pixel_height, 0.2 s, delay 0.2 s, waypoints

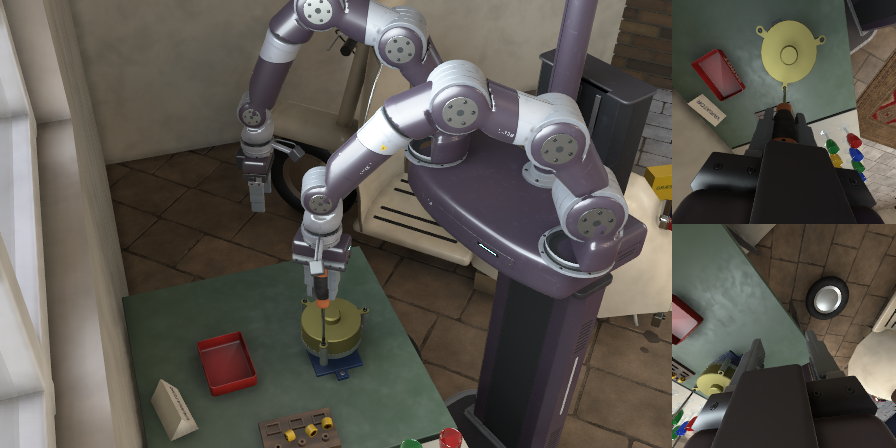R -161 1044 1369, 0 100 0, 12 0 99, 60. L -21 995 1029, 0 100 1, 97 0 -26, 30. Base. Camera 1246, 0 63 77, 100 0 0

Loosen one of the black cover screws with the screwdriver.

R260195203500499501500 L322290245500499500491 B500500501
